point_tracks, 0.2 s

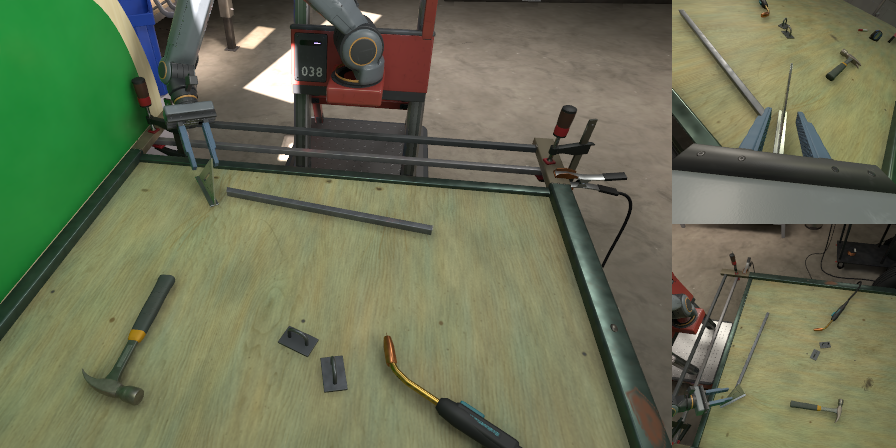R -349 -163 1205, 32 93 -15, -87 23 -43, 46. Camera 793, 0 -73 -68
0: (191.1, 121.0, 1.223)
1: (215.8, 159.6, 1.219)
2: (191.0, 163.9, 1.191)

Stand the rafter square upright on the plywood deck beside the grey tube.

0: (195.0, 132.9, 1.219)
1: (219.6, 171.6, 1.215)
2: (194.9, 176.2, 1.187)
